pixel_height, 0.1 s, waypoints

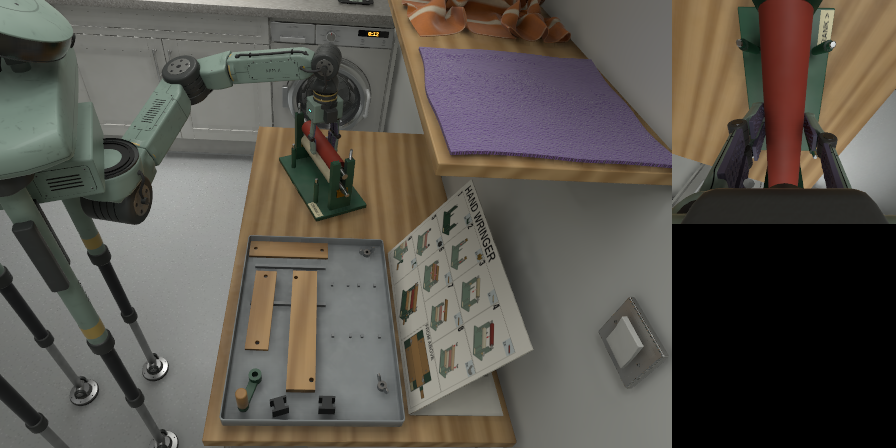R 14 749 1050, 1 100 -1, -90 1 -44, 47. Base. Camera 890, 5 71 70, 100 -7 0

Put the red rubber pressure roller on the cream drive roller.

R322144140500501501509 B500499500
